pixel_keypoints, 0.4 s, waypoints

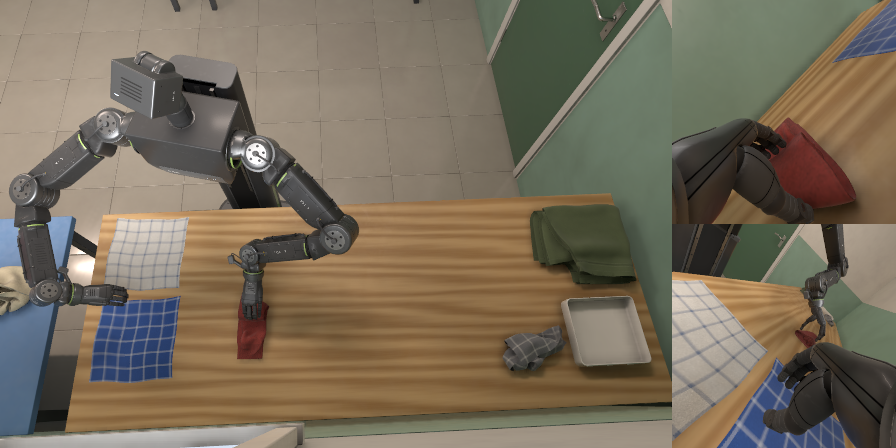R -693 226 1360, 14 36 92, 98 -19 -7, 35, tips 12 16 105, 18 63 105, 3 63 105, -11 64 102, -23 65 92. L -277 264 1405, -2 57 82, 10 -82 57, 70, tips 12 2 105, 18 -81 106, 3 -81 105, -11 -81 103, -23 -79 90. Base. Camera 2217, 0 -38 -92

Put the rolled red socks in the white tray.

R257592500t500500500i500500500m500500500r500500500l500500500 L410596513419604510413637514t500500500i500501500m500500500r500500500l500498499 B500500500
